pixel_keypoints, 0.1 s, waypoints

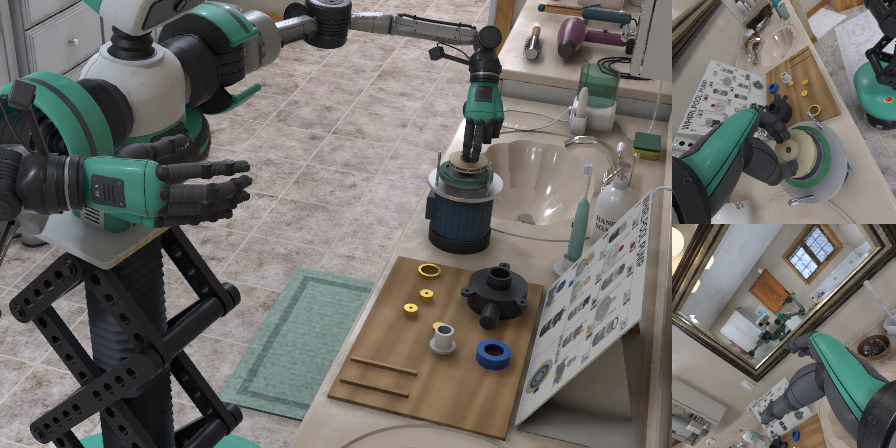R -144 -75 1077, 74 -29 61, 67 35 -65, 96, tips 15 -12 123, 21 106 124, 4 106 125, -13 107 122, -28 104 102. L 273 -151 1962, -5 85 53, 8 -52 85, 35, tips 16 -22 124, 24 -72 125, 6 -73 125, -10 -41 57, -22 -41 52. Base. Camera 1077, 4 -86 -51

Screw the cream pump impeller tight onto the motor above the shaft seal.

R278439500341376500402421500 L638307500624377500639398499t499502500i500498500m500499500r500501504l501502506 B500500500
